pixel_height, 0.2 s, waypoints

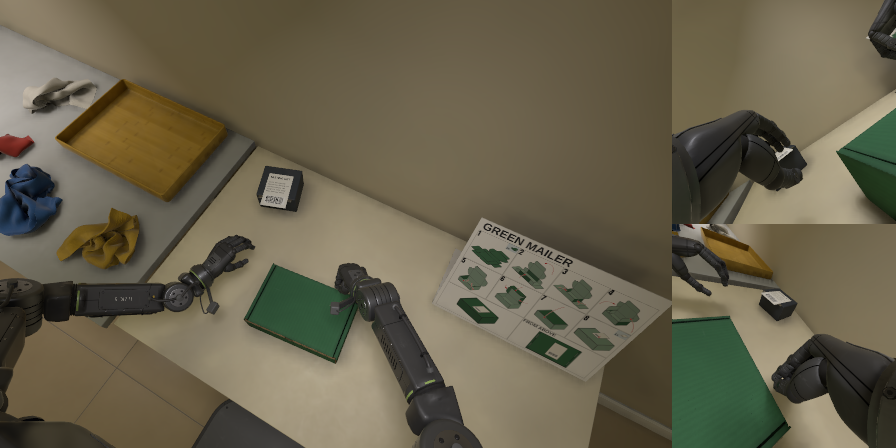R 15 896 293, -25 97 -5, -17 0 99, 0, tips 12 35 103, 18 42 105, 3 41 105, -10 42 102, -23 44 92. L -228 918 389, 53 71 46, -38 69 -62, 32, tips 13 -16 105, 17 -61 105, 4 -61 105, -10 -62 102, -23 -64 92. Base. Camera 1036, 1 89 46, 100 -1 0

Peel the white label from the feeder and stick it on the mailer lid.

R339286139t500502499i499498499m500499500r500501500l500500500 L241243097512497484499r500500500l500500500 B500500500
